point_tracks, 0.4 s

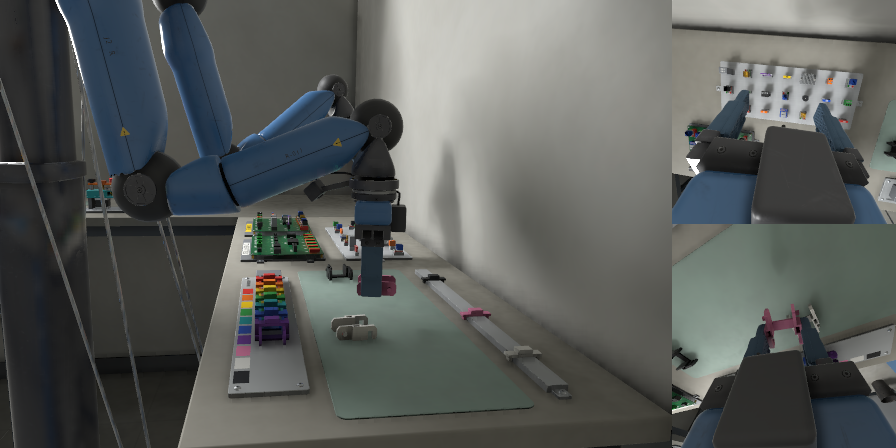R 52 85 742, -1 98 17, -8 17 -98, 46. L 73 -129 1308, 36 87 33, 7 33 -94, 94. Base. Camera 278, 2 -98 -17
0: (372.7, 199.7, 0.721)
1: (370.8, 275.3, 0.774)
2: (370.1, 288.1, 0.710)
10: (346.7, 129.2, 1.268)
11: (366.0, 178.3, 1.254)
12: (360.7, 167.7, 1.361)
base: (0.000, 0.000, 0.000)

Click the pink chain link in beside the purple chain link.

0: (336.9, 201.4, 0.686)
1: (347.6, 283.0, 0.727)
2: (321.8, 291.6, 0.685)
10: (346.8, 129.3, 1.268)
11: (366.0, 178.3, 1.254)
12: (360.8, 167.7, 1.362)
